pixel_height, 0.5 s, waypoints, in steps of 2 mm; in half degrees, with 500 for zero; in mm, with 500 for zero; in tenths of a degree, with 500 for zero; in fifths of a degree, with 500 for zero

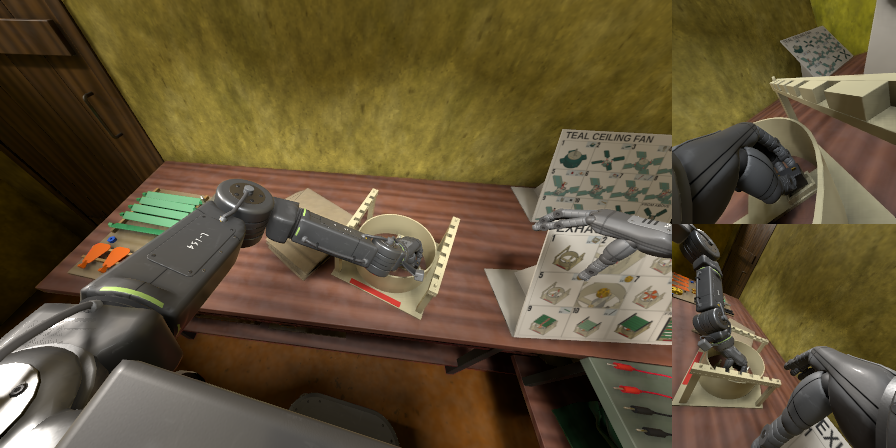R 387 334 233, -25 95 17, -45 -27 85, 81, tips 13 -10 103, 18 89 104, 3 90 105, -11 90 102, -24 88 86. L 221 568 358, 36 93 1, -52 21 -83, 8, tips 10 -28 104, 19 -48 106, 4 -50 105, -9 -36 47, -18 -35 43. Base. Head 14 49. Camera 1416, 0 75 66, 100 0 0

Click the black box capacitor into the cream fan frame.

R561248541500500500500 L415260422490500514492t507462477i496523488m500519489r500500500l500500500 B500500500
